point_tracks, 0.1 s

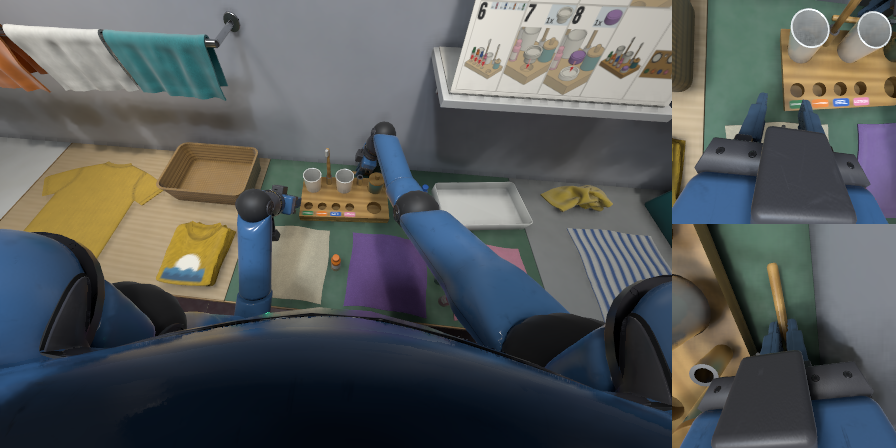R 96 -213 915, -24 32 92, 11 -93 35, 12. L -145 -75 709, 15 -16 98, 97 21 -11, 45. Base. Camera 725, 0 -47 -88
0: (369.9, 153.1, 0.805)
1: (358.2, 174.3, 0.909)
2: (358.8, 167.6, 0.920)
10: (273.5, 201.8, 0.592)
11: (299.0, 201.4, 0.705)
12: (279.5, 197.3, 0.713)
base: (0.000, 0.000, 0.000)

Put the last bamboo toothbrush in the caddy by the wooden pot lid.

0: (370.0, 152.5, 0.801)
1: (358.3, 173.5, 0.906)
2: (358.9, 167.5, 0.916)
10: (273.5, 201.8, 0.592)
11: (299.1, 201.3, 0.705)
12: (279.4, 197.2, 0.713)
